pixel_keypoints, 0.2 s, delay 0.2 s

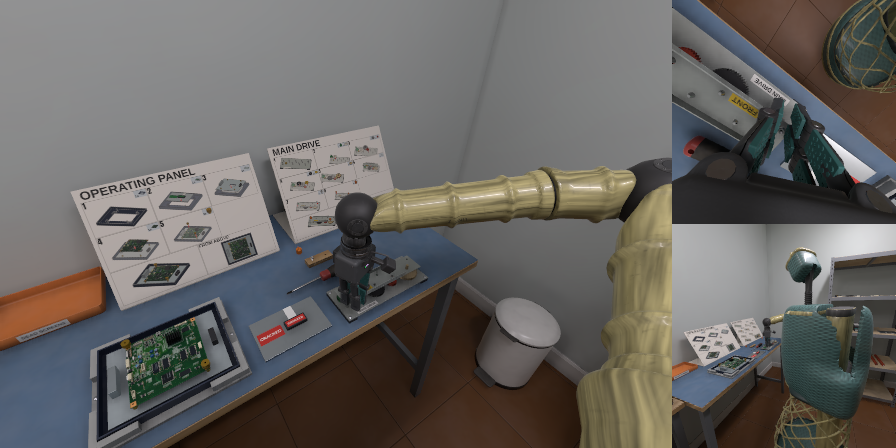R 41 172 708, 0 82 58, -60 46 -66, 13. Base. Head -20 35. Camera 606, 0 -81 -58

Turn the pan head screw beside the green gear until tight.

R517552499518605493512612506 B500500500
